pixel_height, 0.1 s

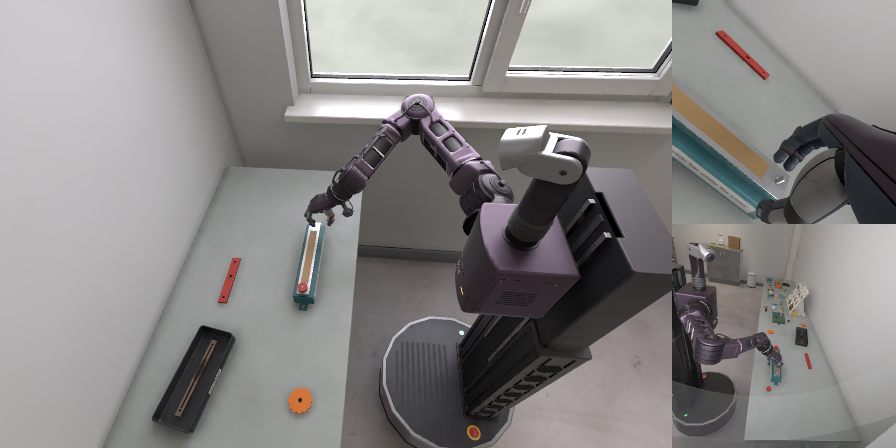R -79 840 673, 0 100 0, -99 0 11, 36, tips 13 15 105, 20 63 105, 6 64 105, -8 34 55, -18 33 50. Base. Camera 942, -3 78 62, 100 4 0

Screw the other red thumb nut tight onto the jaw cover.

R325210091501492499499t500500500i500500500m500500500r500500500l500500500 B500500500
